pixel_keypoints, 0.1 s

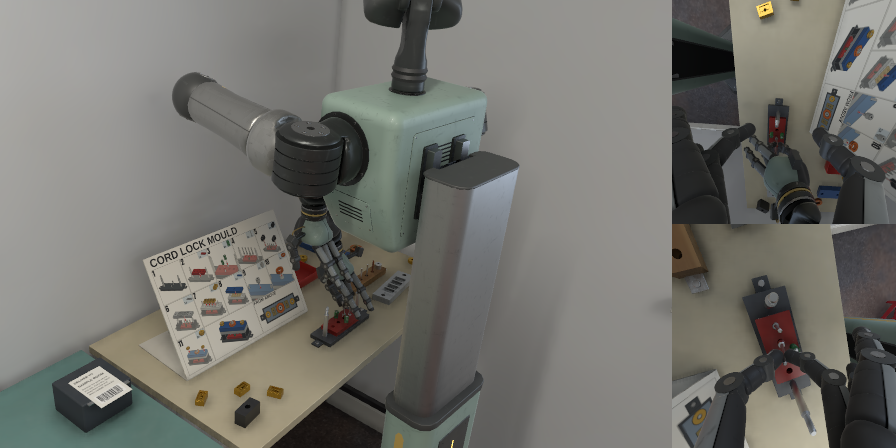R 18 209 1726, 18 89 41, 67 19 -72, 0, tips 0 -9 145, 23 82 144, 0 8 146, -23 82 144. L -62 113 1551, -7 89 44, -81 -31 50, 66, tips 0 43 145, 23 -102 129, 0 -41 147, -23 -98 133. Base. Camera 1018, 8 -90 -44

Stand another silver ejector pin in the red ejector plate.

R498557501503613500508616500t500511495i500500500m500483492r500500500 L476502500459558501488578499t500501500i500500500m500500500r500496496 B500500500
